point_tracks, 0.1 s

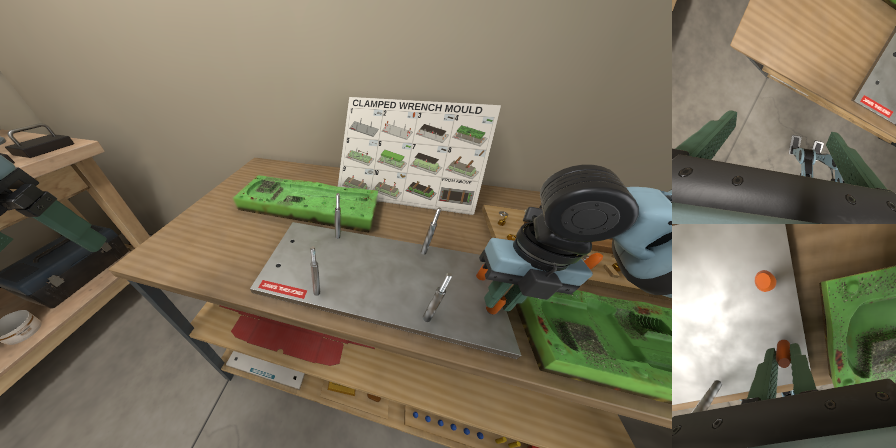R 288 135 394, 1 77 64, 97 15 -19, 16. L -363 20 277, -1 61 79, 100 0 1, 110. Base. Head 0 40. Camera 410, 0 -77 -64
0: (537.5, 253.1, 0.317)
1: (487.1, 297.5, 0.397)
2: (510.1, 302.0, 0.391)
10: (-112.1, 157.3, 0.181)
11: (94.1, 239.2, 0.277)
12: (-12.2, 239.2, 0.276)
base: (0.000, 0.000, 0.000)
head: (0.001, 0.700)

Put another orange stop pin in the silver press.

0: (536.3, 254.6, 0.319)
1: (491.3, 299.4, 0.398)
2: (504.0, 301.9, 0.394)
10: (-112.1, 157.2, 0.182)
11: (94.1, 239.1, 0.277)
12: (-12.3, 239.1, 0.276)
